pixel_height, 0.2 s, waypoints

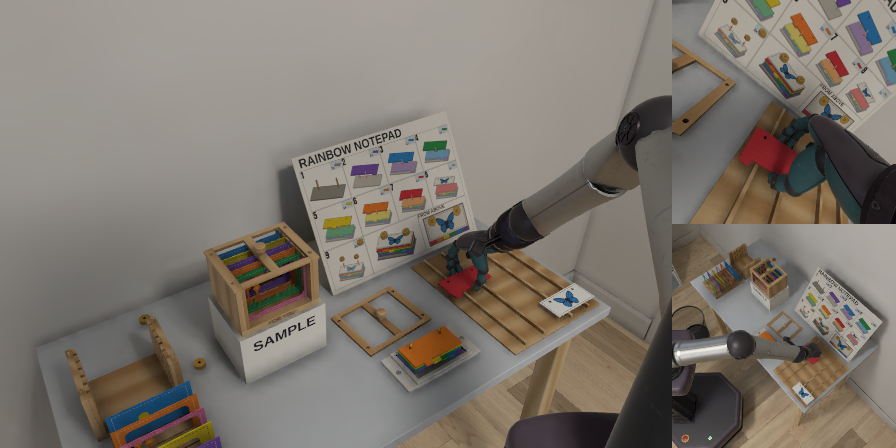R 270 787 923, 0 100 0, -56 0 83, 48, tips 15 16 124, 24 78 125, 6 78 125, -10 40 64, -21 39 57. Base. Camera 811, -1 57 82, 100 1 0

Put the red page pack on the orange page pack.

R466273032500500500485t500503500i499497500m500497500r500500498l500501498
